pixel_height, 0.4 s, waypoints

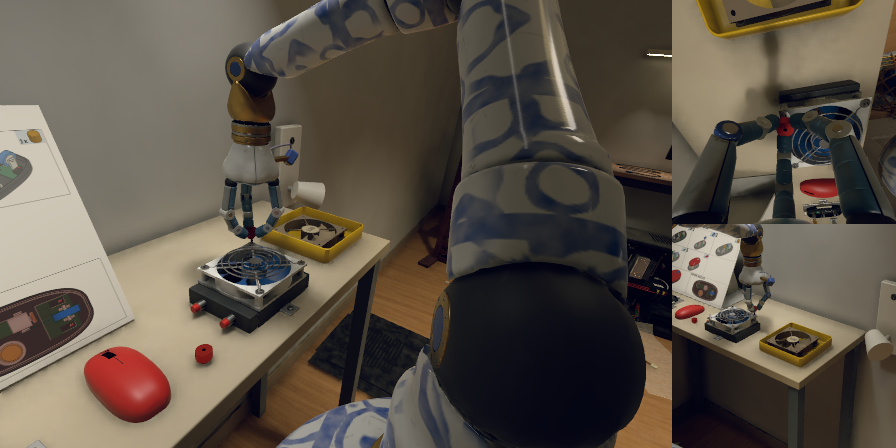R -120 258 558, 1 100 0, 37 0 -93, 14, tips 0 -14 146, 14 7 145, -12 7 145. Base. Camera 342, 4 38 92, 99 -11 0

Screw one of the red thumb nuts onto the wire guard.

R249227085500500500487t500508496i488493494m511495494 B500500500
